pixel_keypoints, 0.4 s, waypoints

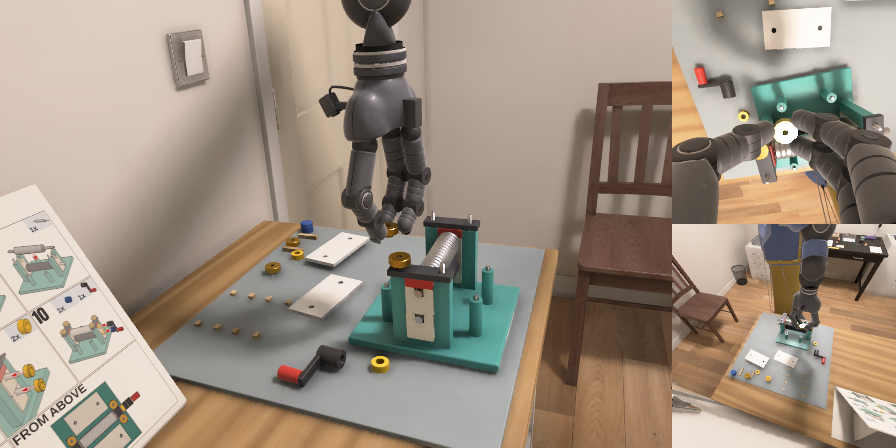R 64 -5 683, 8 92 38, 63 -34 70, 15, tips 0 -21 176, 15 17 178, -15 17 178. Camera 429, -8 -92 -38

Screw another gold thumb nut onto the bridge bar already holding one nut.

R587337408590497417589487411t500510496i500492497m500492497
